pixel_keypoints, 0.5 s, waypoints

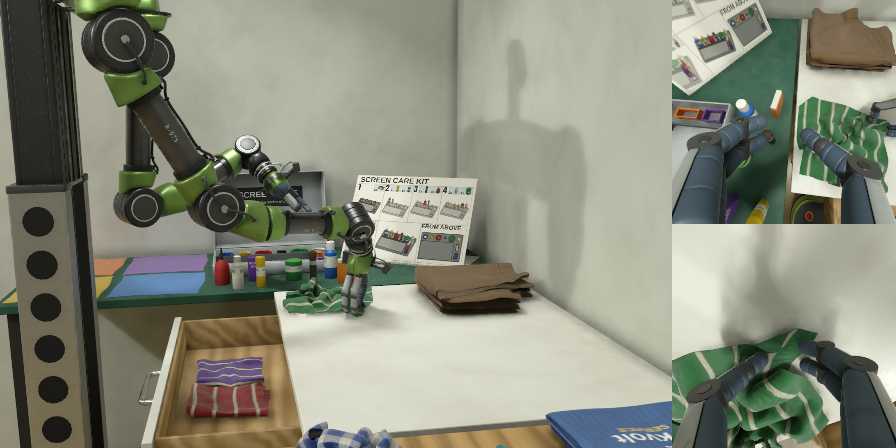R 48 202 1813, -11 97 22, -37 16 -91, 33, tips 0 -26 145, 12 23 146, -12 24 147. L -85 -28 2026, 66 69 30, 17 25 -95, 35, tips 0 27 146, 12 -26 147, -12 -25 146. Base. Camera 1326, -2 -99 -17

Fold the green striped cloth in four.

R528559476526624479517634474t500501500i500503501m500500500 L439438500470488498467479502t500499500i500501500m500499500 B500500500
